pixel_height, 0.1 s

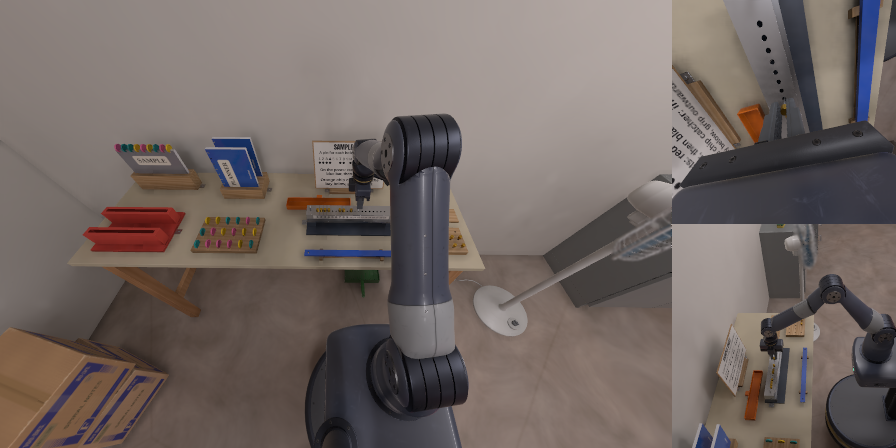R 89 610 570, 0 100 0, -1 0 -100, 10. Base. Head 0 52. Camera 723, 0 79 62, 100 0 0

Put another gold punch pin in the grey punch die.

R359203112500500500490 B500500500 E499500
